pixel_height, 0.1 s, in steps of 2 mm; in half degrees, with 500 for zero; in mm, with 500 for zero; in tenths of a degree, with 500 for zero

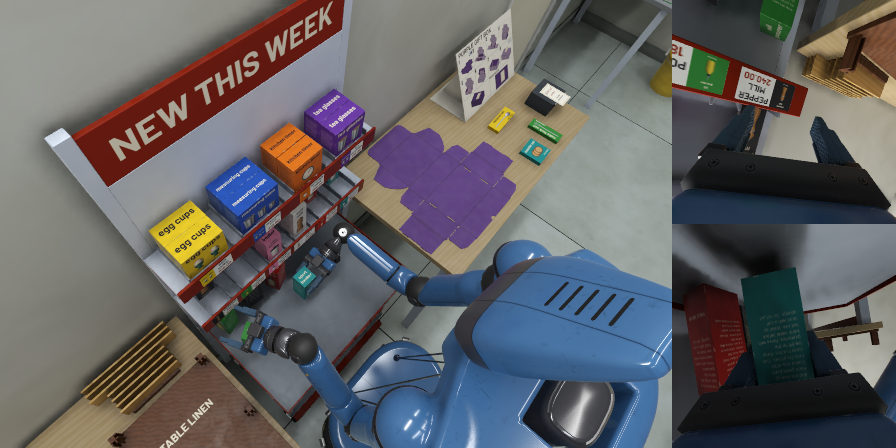R -18 1378 523, -60 44 -67, 75 0 -67, 60. L -203 1172 320, -88 34 35, -33 11 -94, 79. Base. Camera 2160, 6 87 48, 100 -7 0

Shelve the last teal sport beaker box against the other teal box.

R302283391500500500497 L241336474509477503500 B500500500
